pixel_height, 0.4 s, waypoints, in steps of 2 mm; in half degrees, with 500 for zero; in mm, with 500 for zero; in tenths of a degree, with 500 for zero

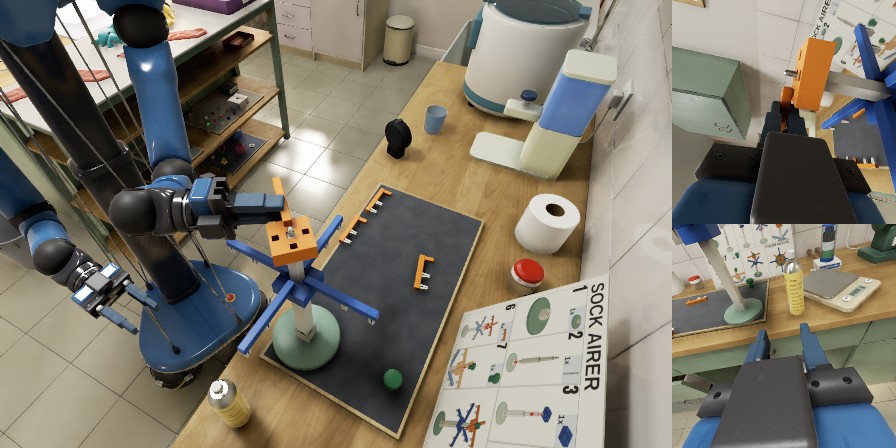R -387 679 336, 85 26 -47, -48 0 -88, 45. L -94 430 397, 100 -2 2, 2 100 -1, 13. Base. Camera 1832, 0 76 65, 100 0 0

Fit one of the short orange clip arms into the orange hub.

R142316576 L278212696503501503487 B500500500
